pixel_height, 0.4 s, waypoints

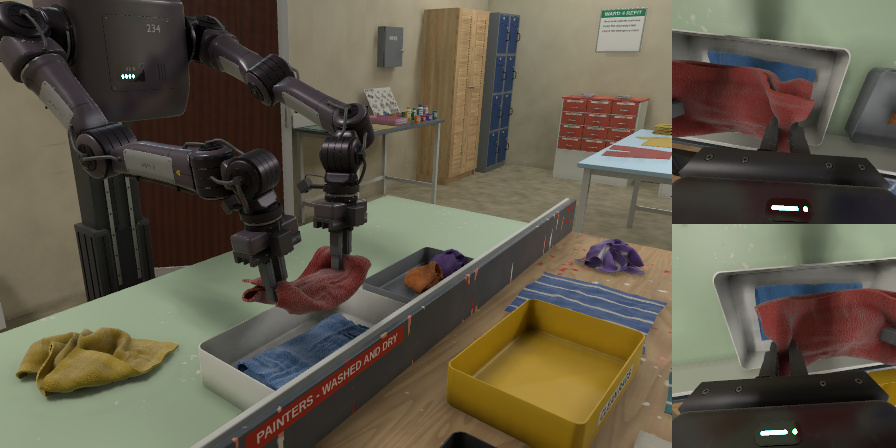R -101 383 796, 13 99 4, 63 -12 77, 13. L 8 384 927, -1 99 -14, 62 11 77, 14. Base. Camera 562, 0 31 95, 100 0 0

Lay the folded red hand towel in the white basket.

R277330103500500500496 L340296101500500500495 B500500500
